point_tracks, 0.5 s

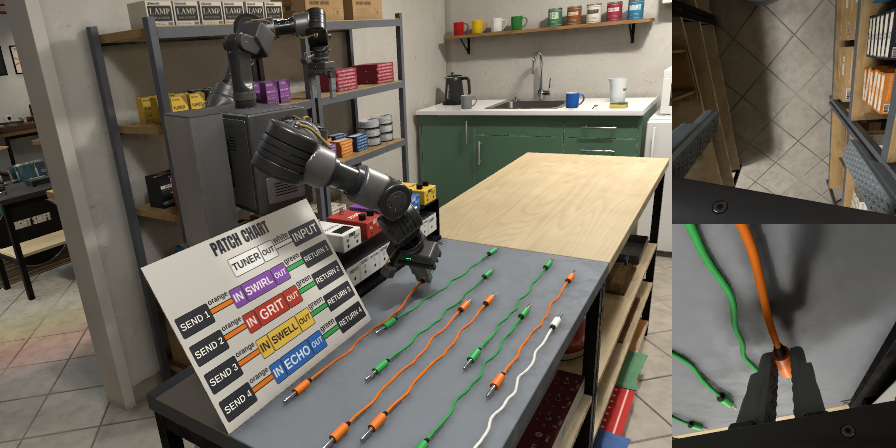R 210 125 1287, 36 63 69, -83 -12 54, 13. L -47 -485 2023, 9 95 31, -60 -20 77, 110. Base. Camera 576, -9 -95 -31
0: (409.8, 245.3, 1.204)
1: (429.4, 276.5, 1.278)
2: (416.7, 274.2, 1.296)
10: (319.4, 60.7, 1.986)
11: (312.6, 93.7, 2.073)
12: (332.8, 94.2, 1.973)
base: (0.000, 0.000, 0.000)

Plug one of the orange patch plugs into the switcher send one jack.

0: (431.3, 240.3, 1.133)
1: (428.2, 261.7, 1.240)
2: (419.5, 260.7, 1.242)
10: (319.5, 60.7, 1.986)
11: (312.6, 93.7, 2.073)
12: (332.9, 94.2, 1.973)
